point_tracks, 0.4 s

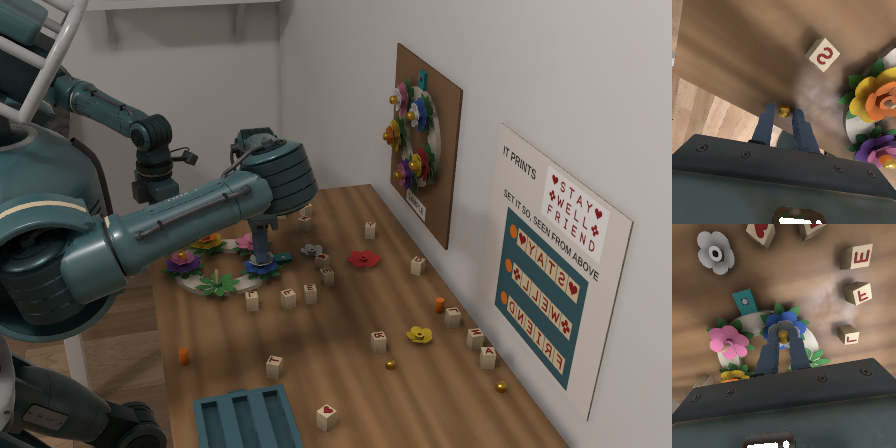R -138 52 1367, -2 88 48, 27 46 -84, 15. L -349 13 1502, -2 88 47, 58 40 -71, 25. Base. Camera 753, 1 -88 -48
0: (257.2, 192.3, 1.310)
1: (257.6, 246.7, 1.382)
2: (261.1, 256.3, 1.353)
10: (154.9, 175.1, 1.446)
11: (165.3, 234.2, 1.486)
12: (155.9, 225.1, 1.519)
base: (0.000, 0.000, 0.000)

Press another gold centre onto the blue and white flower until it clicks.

0: (257.8, 193.6, 1.311)
1: (258.4, 248.6, 1.381)
2: (261.3, 256.7, 1.356)
10: (155.0, 177.0, 1.447)
11: (165.5, 236.0, 1.488)
12: (156.1, 226.9, 1.520)
